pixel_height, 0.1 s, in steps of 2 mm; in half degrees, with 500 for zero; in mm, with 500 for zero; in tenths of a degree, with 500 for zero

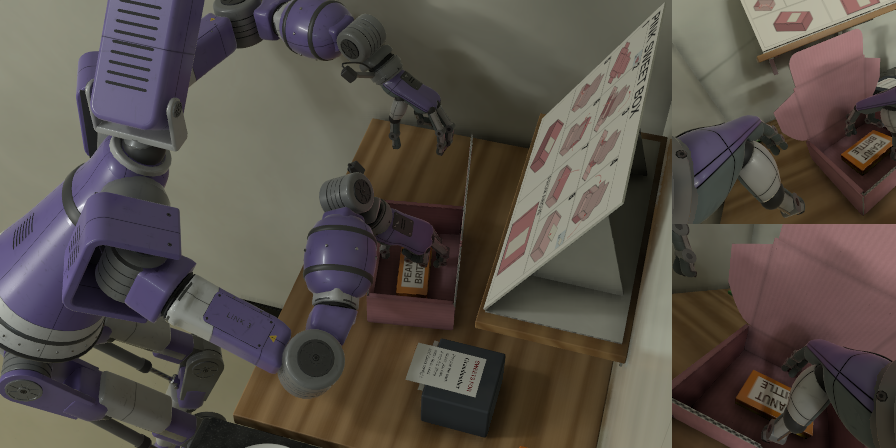R 83 1410 1233, 3 98 17, 99 0 -16, 80, tips 15 0 125, 23 96 126, 6 94 126, -10 40 66. L 104 1321 1429, 4 96 -29, -94 14 32, 71, tips 15 -4 125, 24 -90 126, 6 -90 126, -10 -40 66. Base. Camera 2304, -3 73 68, 100 4 0

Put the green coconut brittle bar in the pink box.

R410243471501498499499t500501500i500497500m500500500r500500499 L423138489500500500501t500500500i500500500m500499500r500500500 B500500500
